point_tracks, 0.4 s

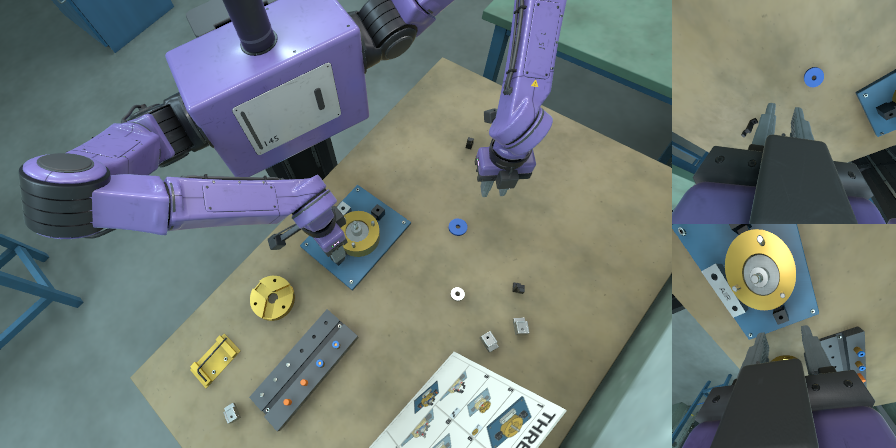R -11 47 850, 16 41 90, 58 70 -42, 48. L 332 -75 830, 16 41 90, -99 5 15, 25. Base. Camera 898, -15 -41 -90
0: (318.6, 222.2, 0.742)
1: (320.8, 233.8, 0.864)
2: (339.1, 256.6, 0.835)
10: (506.0, 155.3, 0.722)
11: (481.5, 187.9, 0.833)
12: (503.8, 186.6, 0.827)
base: (0.000, 0.000, 0.000)

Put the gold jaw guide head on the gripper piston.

0: (277.7, 262.1, 0.745)
1: (287.4, 266.6, 0.868)
2: (299.6, 293.6, 0.838)
10: (505.8, 155.2, 0.722)
11: (481.4, 187.8, 0.833)
12: (503.7, 186.5, 0.827)
